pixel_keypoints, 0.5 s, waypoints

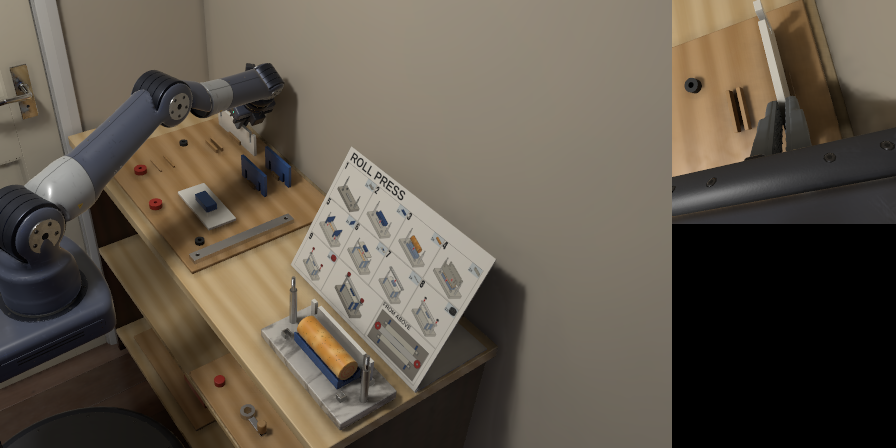R -250 -266 1954, -37 32 87, 81 -34 48, 7. Base. Camera 1122, 4 -77 -63

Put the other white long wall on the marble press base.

R406295412403327425411327420 B500500500
